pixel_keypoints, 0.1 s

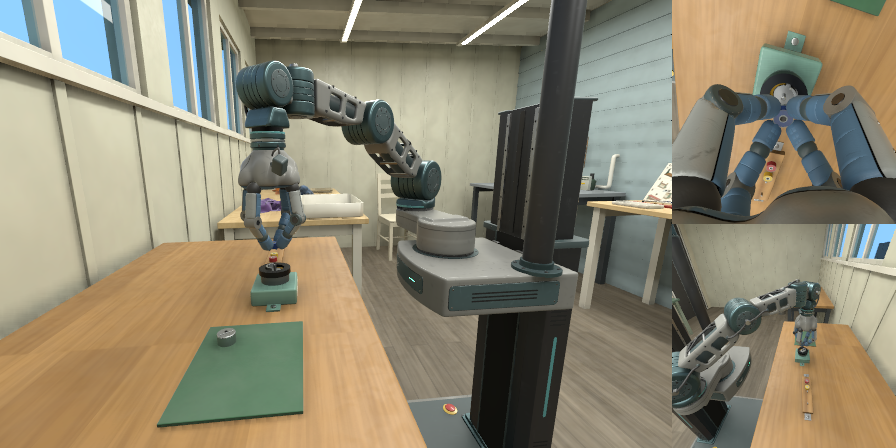R -115 28 568, 1 98 20, -91 -7 40, 15, tips 0 -18 157, 17 0 157, 0 17 157, -18 0 157. Base. Camera 250, -1 -98 -20

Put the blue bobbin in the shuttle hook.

R434438505443536510433535500t500505498i491499495m500491496r509500496 B500500500
